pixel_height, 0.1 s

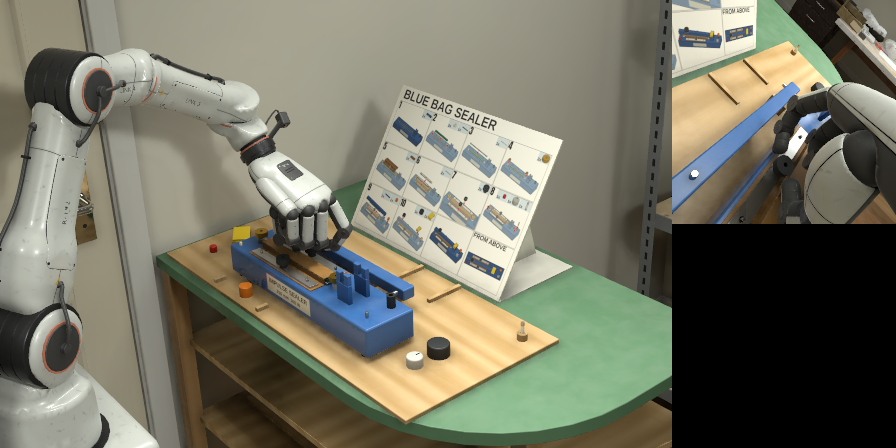R -94 879 1674, 1 100 -1, 79 -1 -61, 9, tips 10 45 154, 39 87 157, 9 63 95, -14 59 85, -31 58 77. Base. Camera 960, -2 44 90, 100 5 0

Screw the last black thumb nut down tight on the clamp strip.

R309252080500500500491t499508499i501493499m500500501r500500502l501500502 B500500500
